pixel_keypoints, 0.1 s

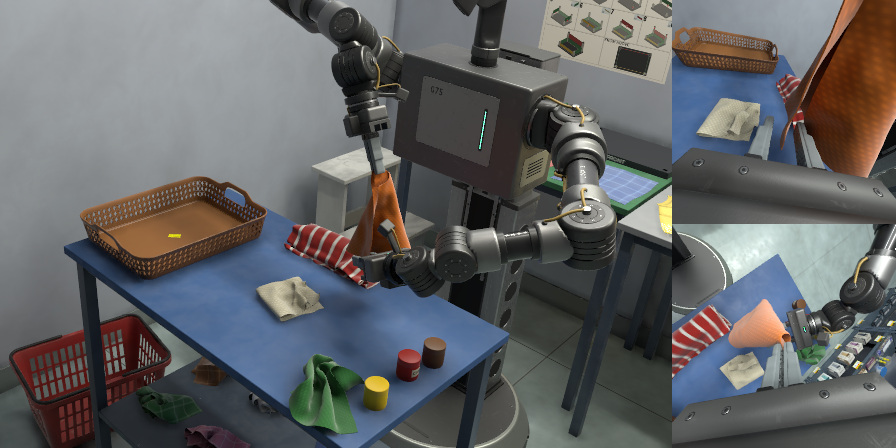R 85 -113 1542, 23 97 11, 39 1 -92, 2. L 62 75 1598, -47 -7 88, 88 -17 45, 29. Base. Camera 947, 7 -88 -47

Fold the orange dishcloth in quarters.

R527329500539416498542415502 L558561500532550496524553504 B500500500
